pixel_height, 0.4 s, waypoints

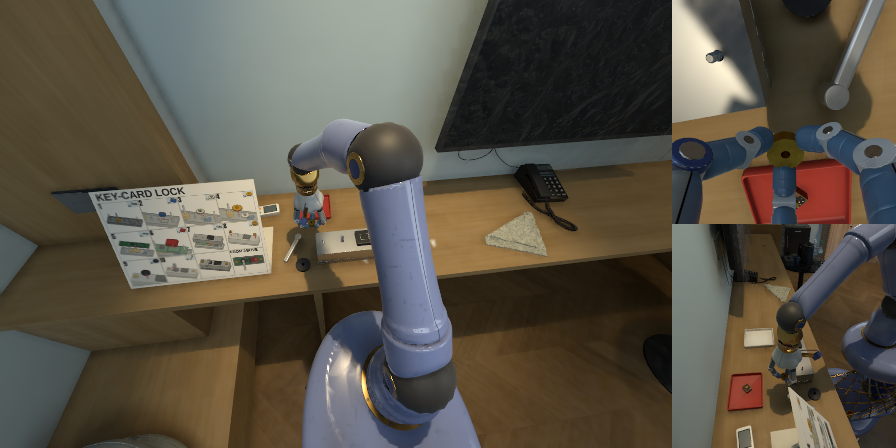R -80 615 503, 1 100 2, -83 0 56, 20, tips 0 -17 146, 16 9 146, -16 10 146. Camera 701, 0 78 63, 100 0 0

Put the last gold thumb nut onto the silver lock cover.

R315225102499403498485t500510496i488494494m514492493
